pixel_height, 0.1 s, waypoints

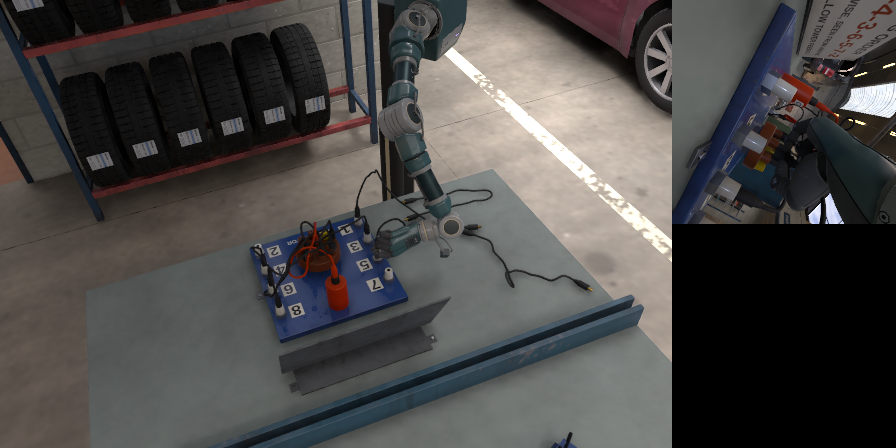R 2 1205 1217, -81 21 54, -55 3 -84, 1, tips 21 37 105, 21 62 108, 6 45 63, -10 43 56, -22 42 51. Base. Camera 1283, -6 68 73, 100 9 0

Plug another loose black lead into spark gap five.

R374241071500500500499t500515490i500486493m500499500r501500500l500500500 B500499500
